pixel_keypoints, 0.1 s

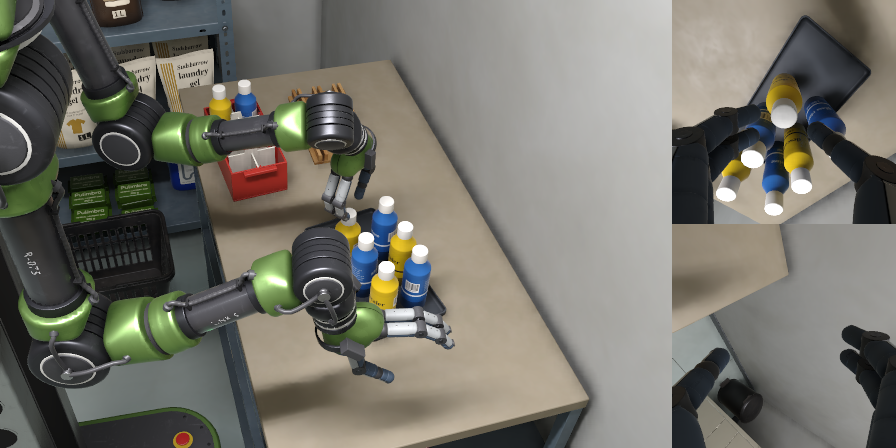R 108 185 1109, 76 41 50, 64 -57 -51, 100, tips 0 -59 146, 12 58 147, -12 58 147. L 25 -40 1416, -3 70 71, 58 -57 59, 42, tips 0 30 145, 12 -29 147, -12 -29 147. Base. Camera 1153, 3 -70 -71

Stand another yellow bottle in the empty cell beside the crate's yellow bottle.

R511651500546725501607662499t500500500i500500501m500500500 L516401511520465508504488512t500496501i500505500m500505500 B500500500
